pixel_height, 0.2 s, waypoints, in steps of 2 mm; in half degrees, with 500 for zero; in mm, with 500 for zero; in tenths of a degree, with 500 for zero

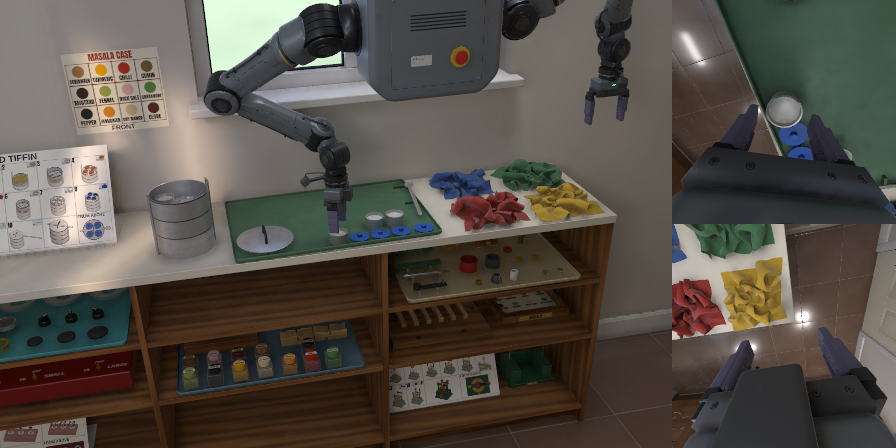R 776 697 2006, 0 100 0, 98 0 22, 94. L -34 915 1807, 0 100 0, 26 0 96, 70. Base. Camera 1822, -2 45 89, 100 4 0

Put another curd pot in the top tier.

R603117563 L337223452500500500500 B500500500
